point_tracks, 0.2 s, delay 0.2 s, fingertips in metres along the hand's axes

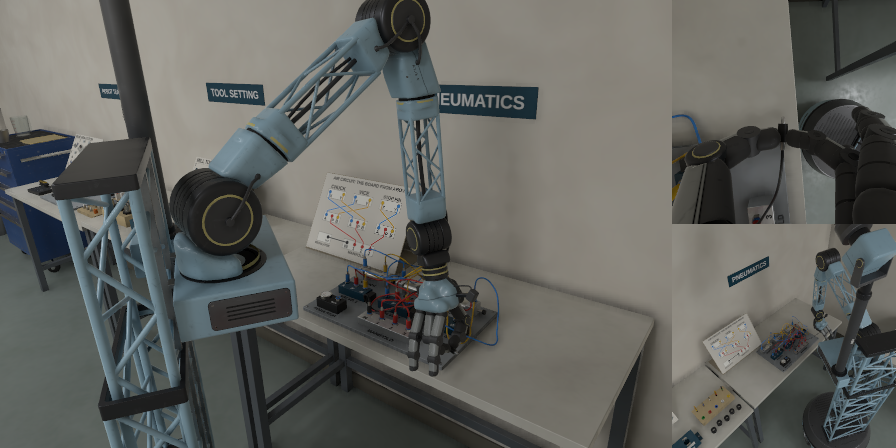R 268 295 1178, 20 97 11, -76 22 -61, 5, tips 0 -17 158, 30 97 176, 0 12 160, -30 95 176. Camera 795, -6 -93 -37
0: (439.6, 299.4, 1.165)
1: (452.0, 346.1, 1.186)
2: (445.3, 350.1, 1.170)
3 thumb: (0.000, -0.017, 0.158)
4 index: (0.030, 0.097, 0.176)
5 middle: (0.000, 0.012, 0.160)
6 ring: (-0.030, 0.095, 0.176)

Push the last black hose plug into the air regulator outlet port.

0: (435.2, 272.8, 1.129)
1: (447.2, 318.1, 1.165)
2: (441.6, 321.9, 1.155)
3 thumb: (0.000, -0.006, 0.151)
4 index: (0.030, 0.094, 0.177)
5 middle: (0.000, -0.005, 0.150)
